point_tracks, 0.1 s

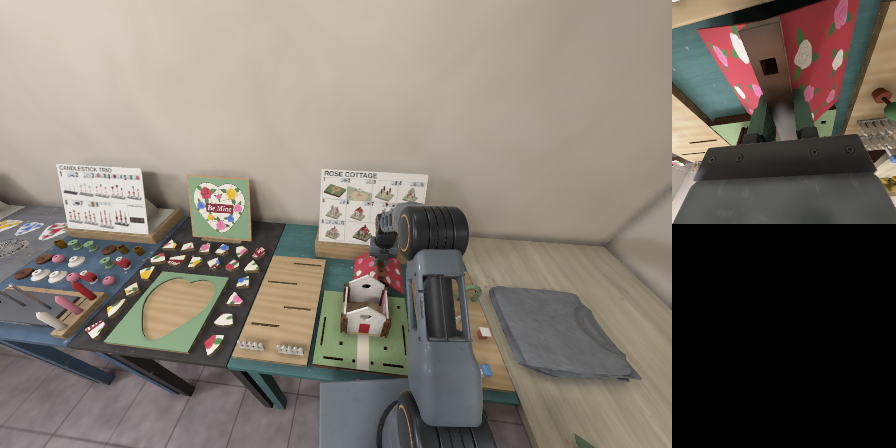R 171 141 859, 1 75 66, 99 7 -9, 24. Base. Camera 766, 0 -75 -66
0: (383.9, 237.7, 0.780)
1: (373.8, 259.4, 0.861)
2: (385.3, 260.4, 0.857)
base: (0.000, 0.000, 0.000)

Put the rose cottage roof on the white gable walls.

0: (384.6, 234.2, 0.768)
1: (375.4, 256.5, 0.849)
2: (384.9, 257.3, 0.846)
